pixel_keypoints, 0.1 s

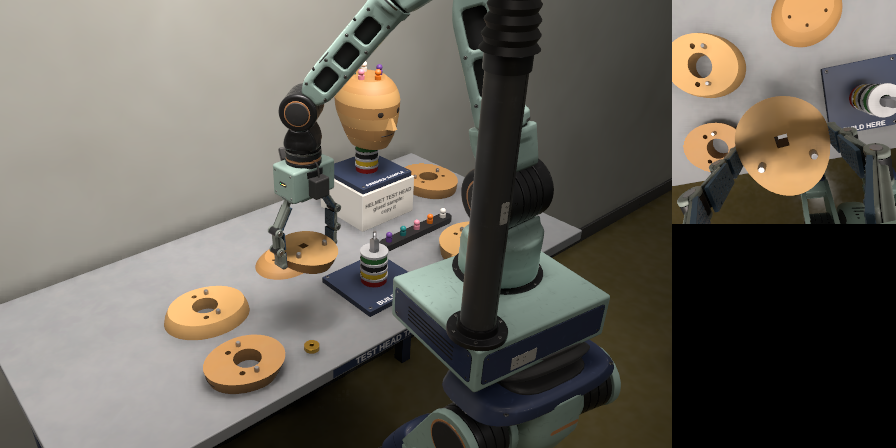R -55 47 1267, 1 87 50, 74 -34 58, 110. Base. Camera 851, -1 -86 -50

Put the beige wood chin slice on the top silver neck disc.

R491428523469528526515497518 B500500500
